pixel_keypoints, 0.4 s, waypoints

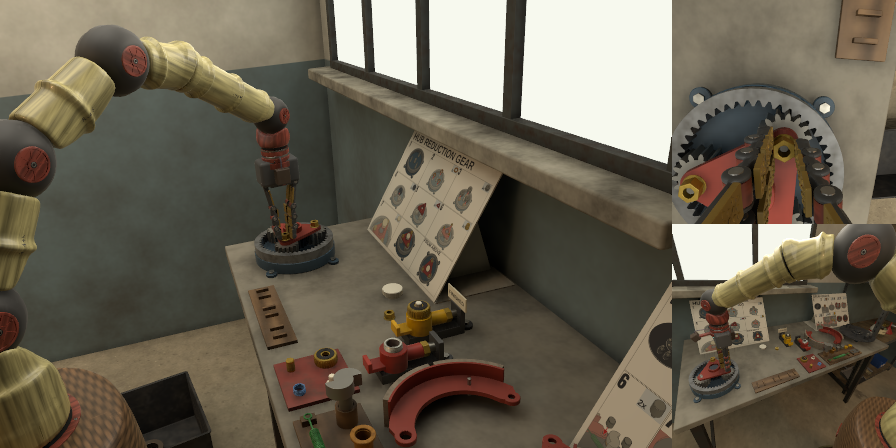R -124 14 1353, 8 92 38, -91 22 -35, 18. Camera 1432, -8 -92 -39

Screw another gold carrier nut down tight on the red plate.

R442437499458507489438507510
